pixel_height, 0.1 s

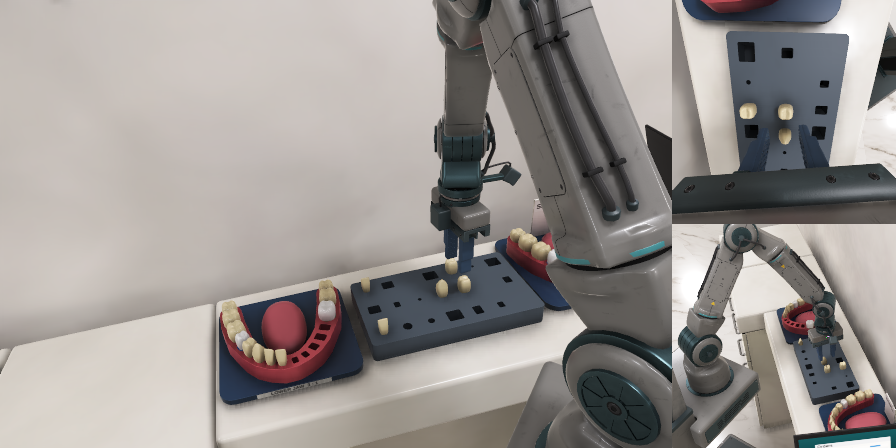R 154 520 704, -1 100 1, 31 1 -95, 35. Base. Camera 627, -6 52 85, 99 11 0

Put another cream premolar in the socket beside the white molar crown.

R464258105500513499500 B500500500
